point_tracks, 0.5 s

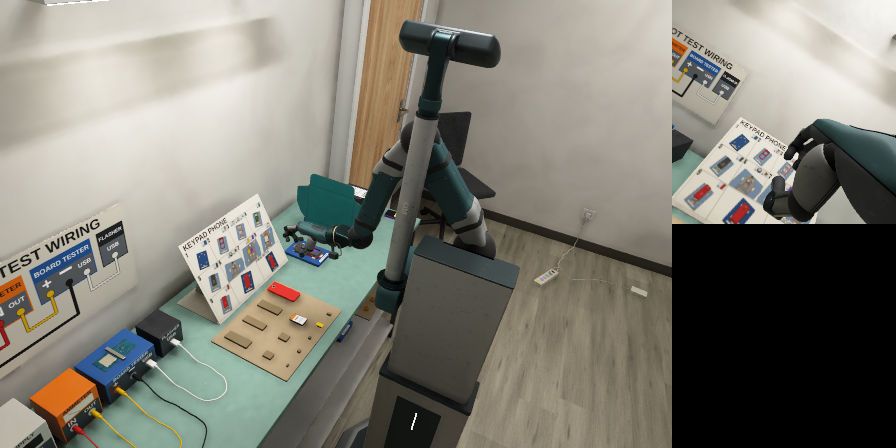R -144 72 1437, -67 57 48, -64 -77 2, 16, tips 17 25 107, 17 69 108, 6 43 74. Base. Camera 1150, 9 -83 -55
0: (314.0, 224.2, 1.379)
1: (293.1, 250.1, 1.436)
2: (285.9, 241.4, 1.437)
3: (0.017, 0.025, 0.107)
4: (0.017, 0.069, 0.108)
5: (0.006, 0.043, 0.074)
base: (0.000, 0.000, 0.000)

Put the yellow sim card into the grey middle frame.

0: (314.2, 224.0, 1.380)
1: (293.3, 249.9, 1.437)
2: (286.1, 241.2, 1.438)
4: (0.018, 0.069, 0.108)
base: (-0.016, 0.000, 0.002)
